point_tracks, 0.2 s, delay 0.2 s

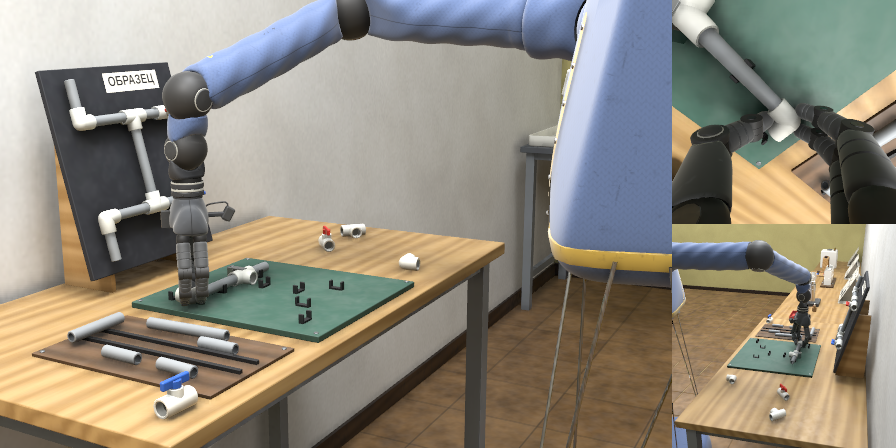R -268 123 1691, 1 98 19, 25 18 -95, 27, tips 0 -25 176, 15 24 178, -15 24 178. Base. Camera 514, -1 -98 -22
0: (188.0, 226.1, 1.669)
1: (189.2, 286.4, 1.714)
2: (191.7, 292.8, 1.669)
3: (0.000, -0.025, 0.176)
4: (0.015, 0.024, 0.178)
5: (-0.015, 0.024, 0.178)
base: (0.000, 0.000, 0.000)

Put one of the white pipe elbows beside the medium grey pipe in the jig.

0: (191.3, 225.3, 1.677)
1: (192.8, 286.4, 1.715)
2: (194.6, 290.6, 1.684)
3: (0.000, -0.011, 0.171)
4: (0.015, 0.013, 0.175)
5: (-0.015, 0.013, 0.174)
